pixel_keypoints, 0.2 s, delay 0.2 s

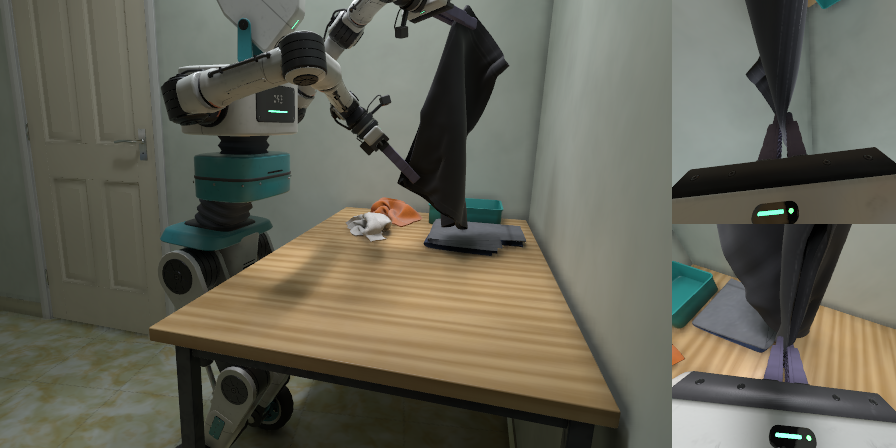R 204 -124 1175, 70 71 9, -9 22 -97, 4. L 331 -498 1113, 84 11 53, -52 -11 84, 8. Base. Camera 1120, 2 -98 -22

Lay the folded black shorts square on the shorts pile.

R541373486571425485570425491 L596174495629203489635200494
